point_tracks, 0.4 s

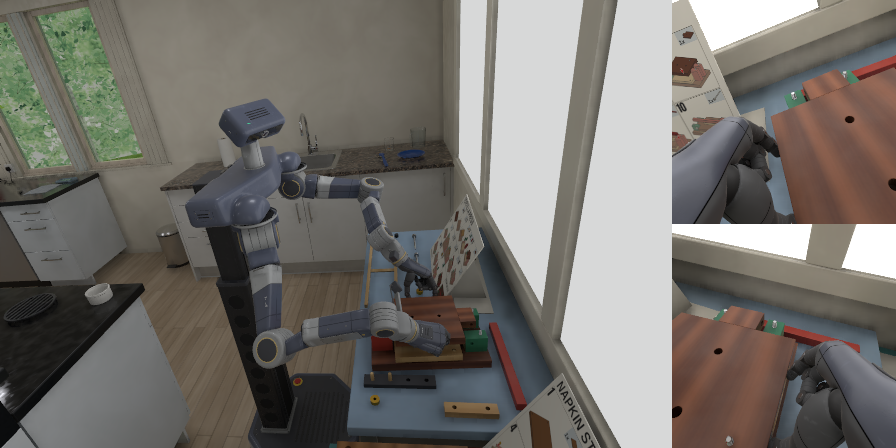R 260 326 1046, 17 55 82, 98 -3 -18, 42, tips 5 9 124, 12 90 124, 6 43 73, -10 40 65, -22 39 59. L 277 240 1217, 10 98 15, -99 10 5, 42, tips 4 -9 124, 12 -89 125, 6 -43 73, -10 -40 64, -21 -40 58. Base. Camera 887, -13 -89 -43
0: (430.1, 325.6, 0.948)
1: (416.9, 339.6, 1.052)
2: (439.9, 340.2, 1.041)
3: (0.005, 0.009, 0.124)
4: (0.012, 0.090, 0.124)
5: (0.006, 0.043, 0.073)
6: (-0.010, 0.040, 0.065)
7: (-0.022, 0.039, 0.059)
10: (417.8, 261.0, 1.200)
11: (410.8, 297.7, 1.219)
12: (429.9, 296.0, 1.216)
13: (0.004, -0.009, 0.124)
14: (0.012, -0.089, 0.125)
15: (0.006, -0.043, 0.073)
16: (-0.010, -0.040, 0.064)
17: (-0.021, -0.040, 0.058)
base: (0.000, 0.000, 0.000)

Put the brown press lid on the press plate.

0: (429.3, 324.2, 0.963)
1: (415.5, 337.3, 1.068)
2: (438.1, 337.4, 1.058)
3: (0.015, 0.007, 0.125)
4: (0.015, 0.085, 0.125)
6: (-0.010, 0.040, 0.064)
7: (-0.021, 0.039, 0.059)
10: (416.8, 263.4, 1.193)
11: (409.7, 300.4, 1.210)
12: (429.1, 299.1, 1.206)
13: (0.015, -0.008, 0.125)
14: (0.015, -0.085, 0.126)
16: (-0.010, -0.041, 0.065)
17: (-0.021, -0.040, 0.059)
